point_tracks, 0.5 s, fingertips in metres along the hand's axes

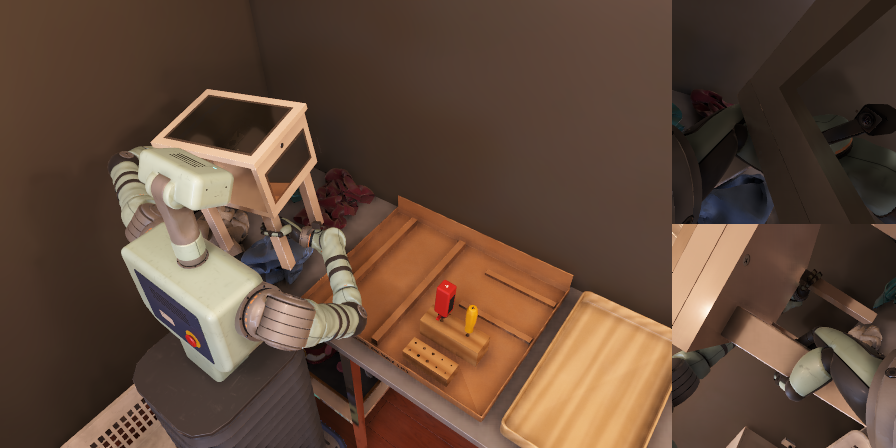R -214 18 1542, -90 18 -41, -43 -59 68, 0, tips 10 31 98, 16 44 99, 4 38 100. L -301 -197 1711, 61 54 -58, -78 33 -53, 0, tips 5 -35 98, 17 -41 99, 4 -43 102. Base. Camera 1373, -9 -72 -69
0: (299.7, 221.6, 1.591)
1: (263.0, 231.1, 1.536)
2: (260.7, 227.0, 1.549)
3 thumb: (0.010, 0.031, 0.098)
4 index: (0.016, 0.044, 0.099)
5 middle: (0.004, 0.038, 0.100)
10: (223.9, 145.5, 1.781)
11: (239.4, 163.0, 1.706)
12: (244.8, 161.3, 1.716)
13 thumb: (0.005, -0.035, 0.098)
14 index: (0.017, -0.041, 0.099)
15 middle: (0.004, -0.043, 0.102)
base: (0.000, 0.000, 0.000)

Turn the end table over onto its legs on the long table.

0: (300.0, 225.9, 1.603)
1: (263.7, 236.3, 1.549)
2: (261.4, 232.1, 1.562)
3 thumb: (0.019, 0.067, 0.077)
4 index: (0.017, 0.028, 0.092)
5 middle: (0.004, 0.030, 0.096)
10: (225.1, 149.8, 1.790)
11: (240.7, 168.0, 1.717)
12: (246.1, 166.3, 1.728)
13 thumb: (0.019, -0.068, 0.076)
14 index: (0.017, -0.025, 0.091)
15 middle: (0.004, -0.029, 0.095)
